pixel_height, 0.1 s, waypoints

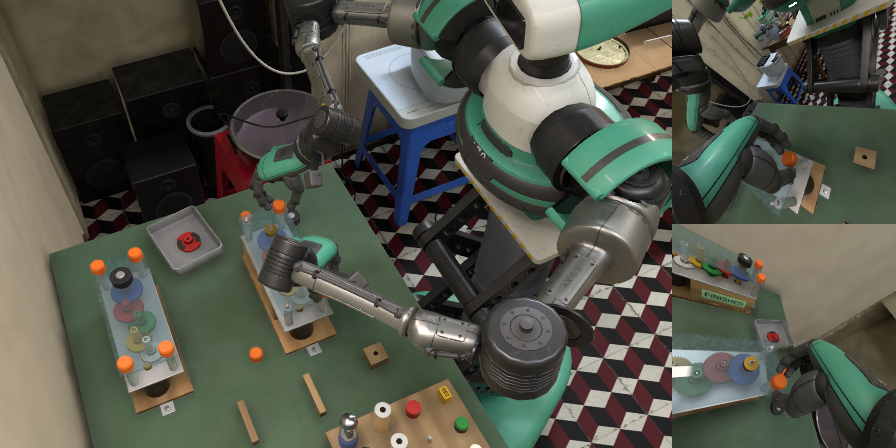R -106 939 822, 0 100 0, -98 0 18, 27, tips 14 26 124, 24 67 125, 6 69 125, -10 42 57, -22 41 52. L -25 938 635, 2 100 0, -31 0 -95, 27, tips 13 -26 124, 24 -70 126, 6 -67 125, -10 -42 58, -22 -41 53. Base. Camera 1085, 0 77 63, 100 0 0

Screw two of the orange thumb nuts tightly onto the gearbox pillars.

R278197158499489501504t501497500i500504500m500502500r500497504l501498503 L320280163499489500505t502504500i500498499m500494500r500501506l501502503 B500500500
